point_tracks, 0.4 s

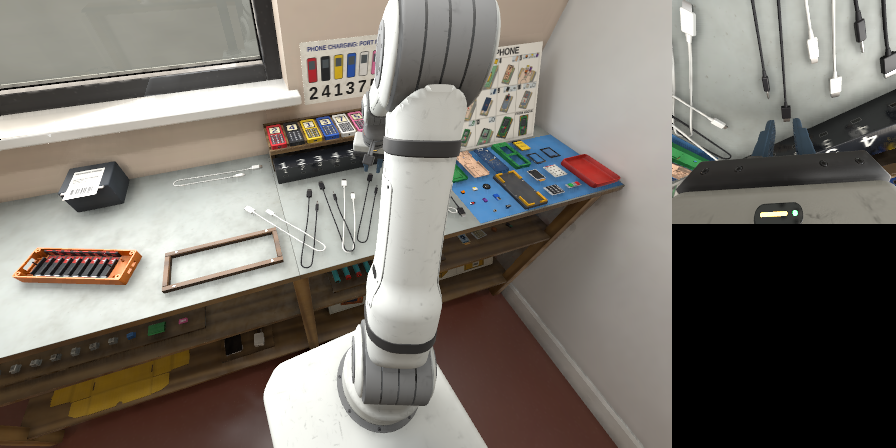R 109 -169 820, 6 42 91, -98 -15 13, 25. Base. Camera 572, 0 -64 -77
0: (374.5, 138.7, 0.711)
1: (379.0, 167.5, 0.817)
2: (364.1, 165.7, 0.823)
base: (0.000, 0.000, 0.000)

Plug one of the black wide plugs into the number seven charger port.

0: (371.8, 149.1, 0.737)
1: (376.6, 175.8, 0.843)
2: (362.2, 173.8, 0.849)
